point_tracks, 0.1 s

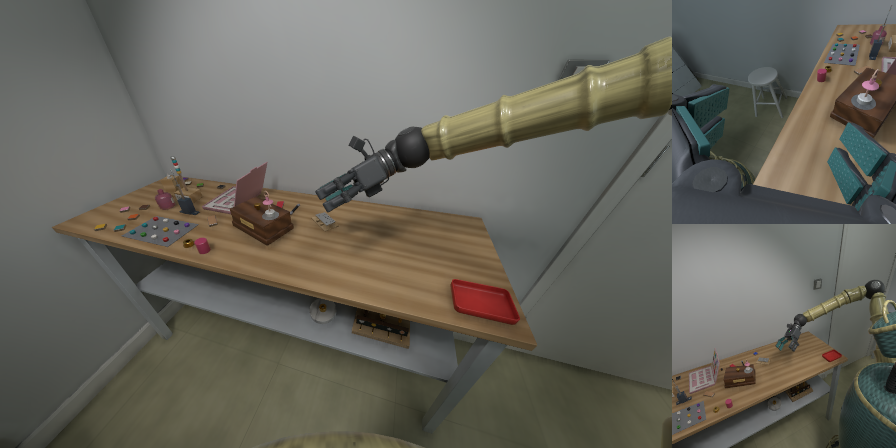R -30 -58 523, -87 48 10, 0 -21 98, 112. Head -2 35. Camera 469, 0 -82 -57
0: (367.5, 172.0, 0.511)
1: (320.3, 201.3, 0.459)
2: (323.4, 195.4, 0.588)
head: (-0.030, 0.608)

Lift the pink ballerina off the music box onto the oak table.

0: (359.2, 167.7, 0.514)
1: (308.6, 194.2, 0.469)
2: (316.7, 187.8, 0.596)
